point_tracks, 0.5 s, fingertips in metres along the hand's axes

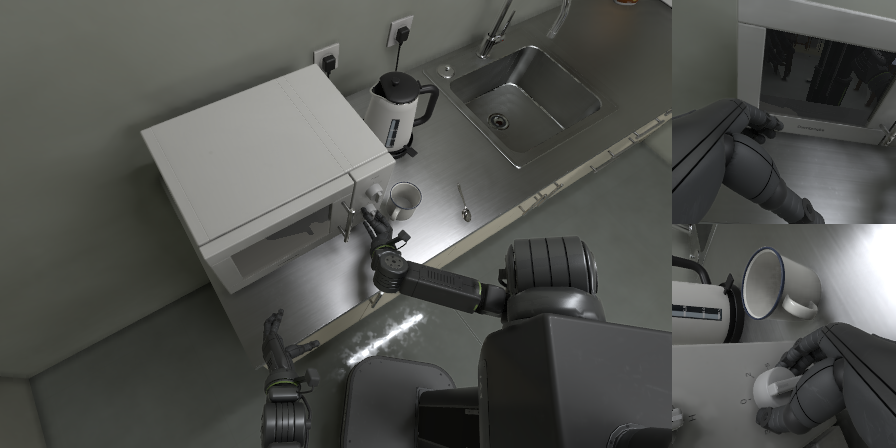R 88 -32 955, -53 -78 34, 52 2 85, 35, tips 13 12 105, 18 60 105, 3 59 105, -11 57 102, -23 59 92. L -82 221 764, 43 -25 87, 79 57 -22, 81, tips 13 10 103, 18 -90 104, 3 -89 105, -11 -90 102, -24 -88 86. Camera 931, 6 -44 -90
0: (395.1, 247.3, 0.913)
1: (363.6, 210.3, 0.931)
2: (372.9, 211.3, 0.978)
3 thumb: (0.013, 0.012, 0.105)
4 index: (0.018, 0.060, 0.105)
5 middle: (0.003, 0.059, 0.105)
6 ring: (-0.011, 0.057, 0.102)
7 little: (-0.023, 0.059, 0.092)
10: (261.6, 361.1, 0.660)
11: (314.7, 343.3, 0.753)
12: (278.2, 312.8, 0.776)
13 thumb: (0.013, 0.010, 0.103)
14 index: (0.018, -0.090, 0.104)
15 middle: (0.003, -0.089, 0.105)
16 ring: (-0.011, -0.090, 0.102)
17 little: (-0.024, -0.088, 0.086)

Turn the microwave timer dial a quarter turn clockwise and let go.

0: (394.4, 246.8, 0.913)
1: (365.7, 209.0, 0.937)
2: (369.3, 211.9, 0.971)
3 thumb: (0.017, 0.056, 0.086)
4 index: (0.016, 0.035, 0.096)
5 middle: (0.004, 0.049, 0.101)
6 ring: (-0.011, 0.054, 0.102)
7 little: (-0.023, 0.056, 0.092)
10: (261.3, 361.1, 0.661)
11: (314.4, 343.3, 0.753)
12: (277.8, 312.9, 0.776)
14 index: (0.017, -0.089, 0.104)
15 middle: (0.004, -0.090, 0.106)
